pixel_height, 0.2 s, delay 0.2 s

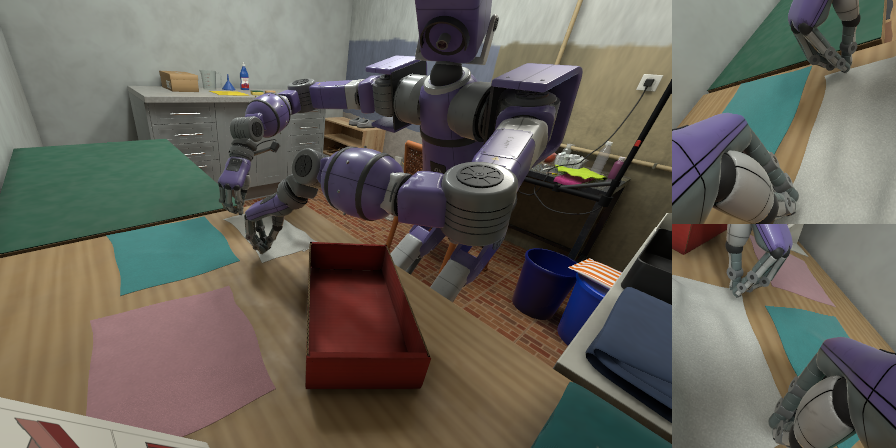R -234 379 770, 0 100 -1, -17 -1 -99, 0, tips 13 42 123, 20 49 125, 3 49 124, -13 47 121. L -127 377 603, -1 100 1, 99 1 -17, 0, tips 14 -45 124, 20 -52 126, 3 -46 125, -12 -47 122. Base. Camera 406, 4 46 89, 100 -8 0

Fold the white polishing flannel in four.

R241202044500500500501t504512495i500491496m500497499r500504500 L269234047500500500500t501500500i501503499m501496500r500496500 B500500500
